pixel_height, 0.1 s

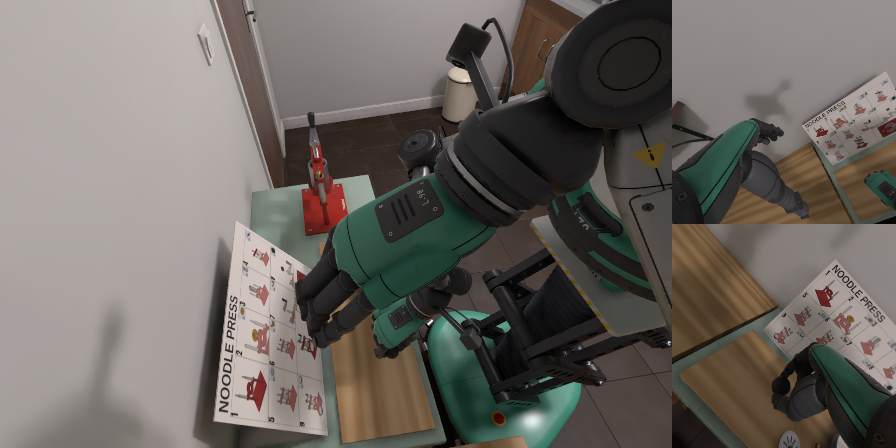R 58 716 261, -2 100 0, -93 -2 -36, 12, tips 15 29 124, 15 68 125, 6 44 63, -10 41 57, -22 41 51. L 16 276 156, 0 100 0, 99 0 17, 96, tips 15 12 123, 21 -106 124, 4 -106 125, -13 -107 122, -28 -104 102. Base. Camera 837, -7 75 65, 100 9 0

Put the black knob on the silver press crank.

R382321148501505499488t502518494i503482495m500500499r500501499l500500499 L378289562500500500500 B500500500
